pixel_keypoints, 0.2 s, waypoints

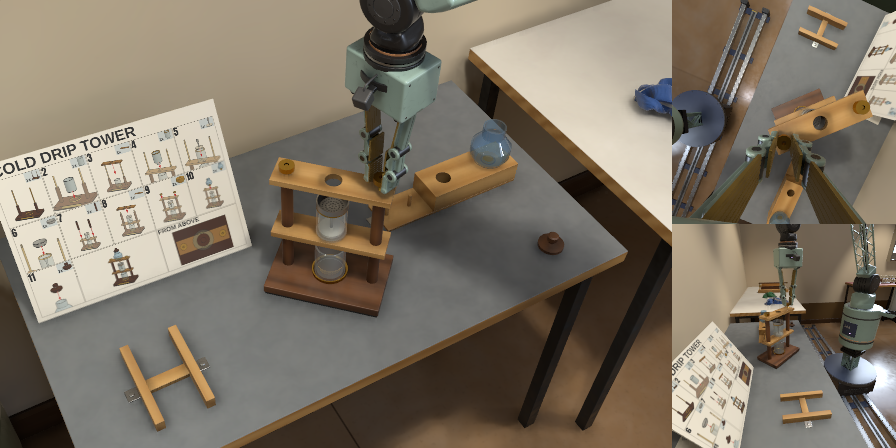R 76 -85 1395, -3 67 74, -71 -54 46, 25. Base. Camera 1275, 3 -67 -74

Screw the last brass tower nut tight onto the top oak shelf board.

R550342502549429506540420498 B500500500
